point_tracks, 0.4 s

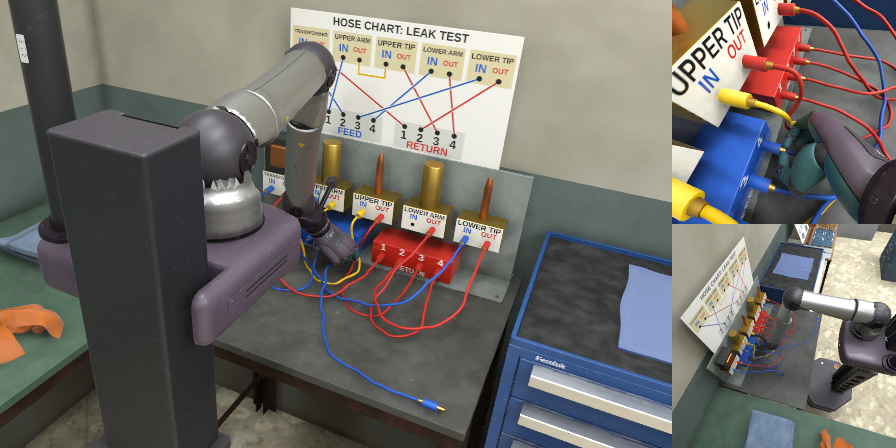R 13 76 1510, -2 39 92, 84 51 -20, 0, tips 17 36 106, 19 55 107, 7 45 64, -10 42 57, -22 41 52. Base. Camera 802, 5 -88 -47
0: (341.4, 235.0, 1.400)
1: (336.8, 250.5, 1.512)
2: (343.3, 254.5, 1.508)
3: (0.017, 0.036, 0.106)
4: (0.019, 0.055, 0.107)
5: (0.007, 0.045, 0.064)
6: (-0.010, 0.042, 0.057)
7: (-0.022, 0.041, 0.052)
base: (0.000, 0.000, 0.000)

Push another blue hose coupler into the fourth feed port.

0: (341.9, 235.0, 1.397)
1: (333.8, 248.6, 1.511)
2: (345.7, 255.6, 1.505)
3: (0.017, 0.026, 0.108)
4: (0.017, 0.071, 0.108)
5: (0.007, 0.044, 0.073)
6: (-0.010, 0.041, 0.065)
7: (-0.021, 0.040, 0.058)
